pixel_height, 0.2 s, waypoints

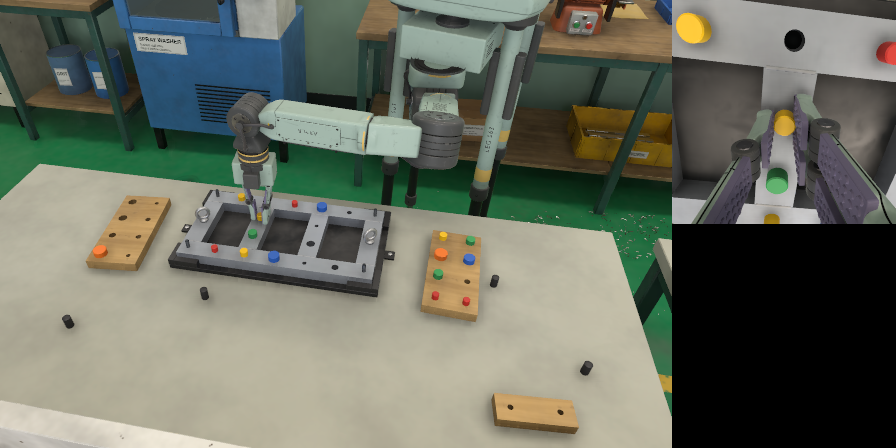R -168 750 904, 0 100 0, 100 0 -8, 15. Base. Camera 806, 0 66 76, 100 -1 0

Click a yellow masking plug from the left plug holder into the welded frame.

R259211058500500500486 B500500500
